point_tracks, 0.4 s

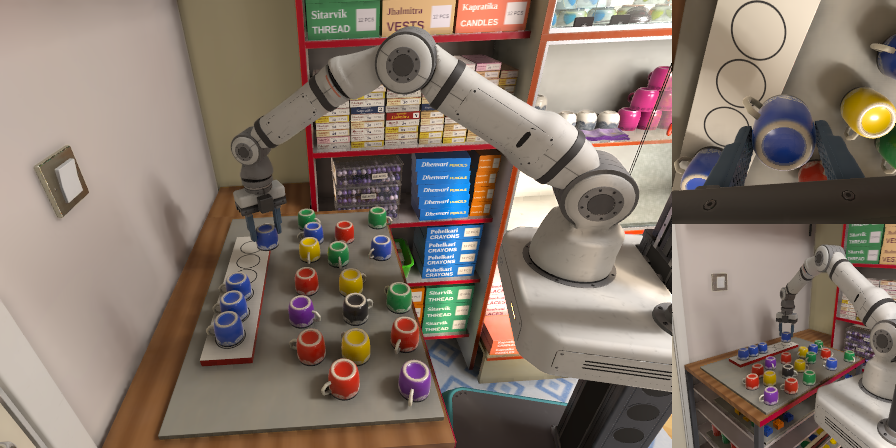R -174 20 971, 5 85 52, 86 -30 41, 53. Base. Camera 1441, -4 -85 -53
0: (257.7, 187.5, 0.908)
1: (250.9, 235.5, 0.956)
2: (278.6, 226.4, 0.986)
base: (0.000, 0.000, 0.000)

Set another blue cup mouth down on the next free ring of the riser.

0: (231.6, 209.4, 0.870)
1: (229.2, 259.3, 0.913)
2: (251.5, 247.3, 0.952)
